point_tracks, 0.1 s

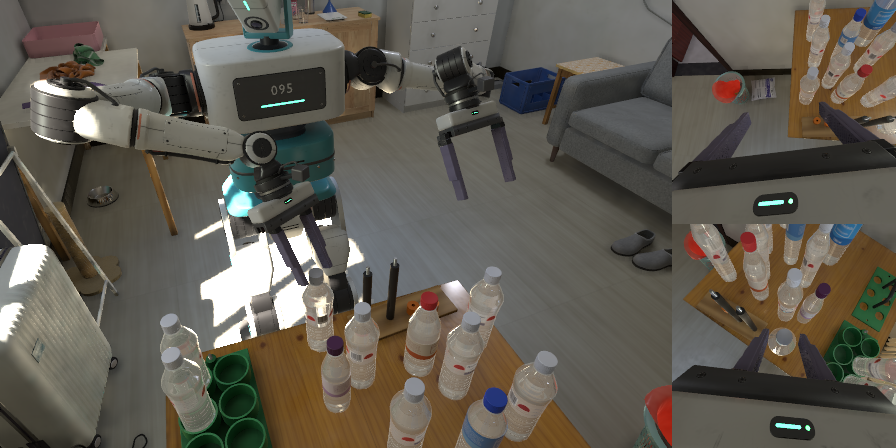R -44 93 819, 39 89 25, -69 46 -56, 56. L 321 -84 880, 30 95 11, -87 32 -37, 128. Base. Camera 1496, -2 -78 -62
0: (287.6, 215.8, 0.789)
1: (326.2, 259.9, 0.840)
2: (298.8, 279.8, 0.798)
10: (470.1, 129.4, 0.867)
11: (458.9, 194.0, 0.852)
12: (509.7, 174.3, 0.908)
base: (0.000, 0.000, 0.000)

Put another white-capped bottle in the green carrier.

0: (290.2, 221.7, 0.793)
1: (328.6, 265.2, 0.843)
2: (301.4, 285.3, 0.801)
10: (470.0, 129.2, 0.867)
11: (458.8, 193.9, 0.852)
12: (509.6, 174.2, 0.908)
